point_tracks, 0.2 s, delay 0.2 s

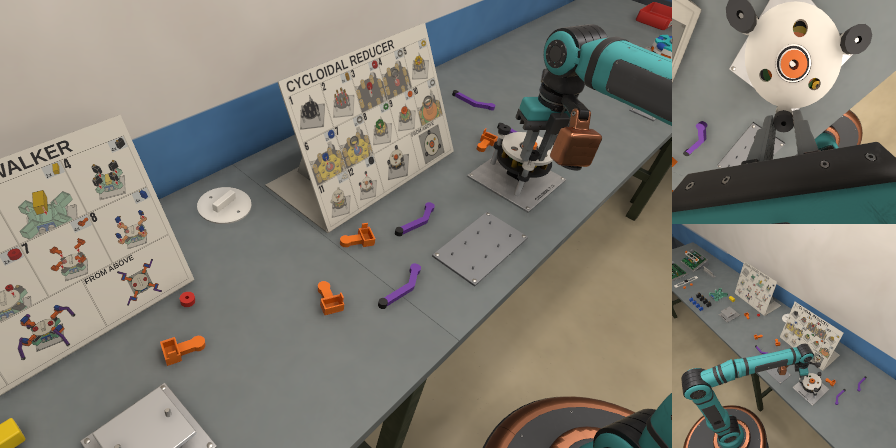R 405 -144 1099, -8 72 69, 99 -4 15, 24. Base. Camera 741, 7 -72 -69
0: (553.5, 101.6, 1.016)
1: (522.5, 153.2, 1.095)
2: (542.6, 152.8, 1.102)
base: (0.000, 0.000, 0.000)

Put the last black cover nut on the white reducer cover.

0: (551.0, 106.3, 1.022)
1: (526.2, 157.0, 1.104)
2: (535.3, 156.7, 1.106)
